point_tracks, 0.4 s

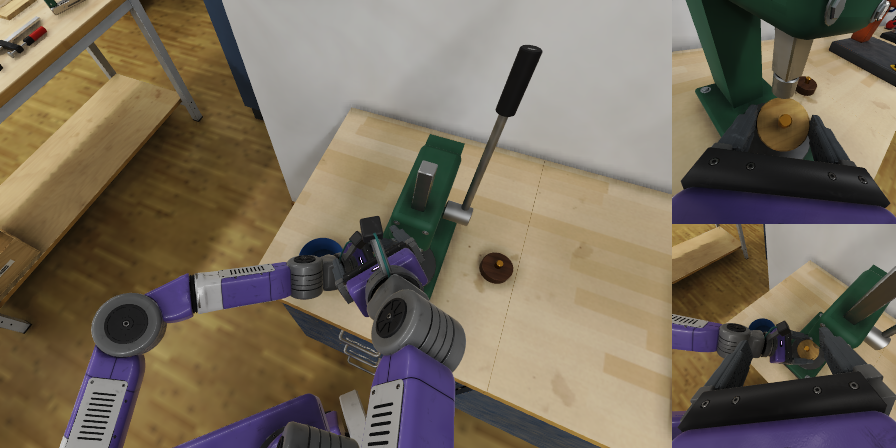R 52 44 570, -13 -29 95, 86 -51 -4, 94. L 139 77 795, 89 -11 44, 34 81 -47, 71. Camera 855, -8 -48 -88
0: (388.3, 285.9, 0.457)
1: (336.7, 269.1, 0.572)
2: (399.0, 232.8, 0.568)
10: (350.7, 266.8, 0.743)
11: (407.0, 275.9, 0.774)
12: (389.8, 240.6, 0.817)

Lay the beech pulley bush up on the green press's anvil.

0: (388.6, 286.1, 0.457)
1: (336.9, 269.2, 0.572)
2: (399.2, 233.0, 0.568)
10: (349.0, 264.3, 0.748)
11: (404.5, 270.2, 0.780)
12: (389.2, 239.5, 0.818)
